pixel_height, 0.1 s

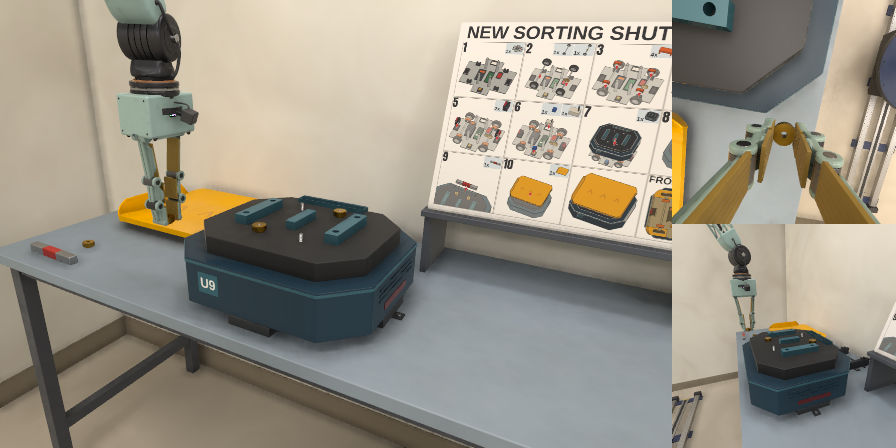R -347 318 920, -1 100 1, -43 1 -90, 26. Base. Camera 510, 1 34 94, 100 -3 0

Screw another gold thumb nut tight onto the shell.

R192207205499469498490 B500500500
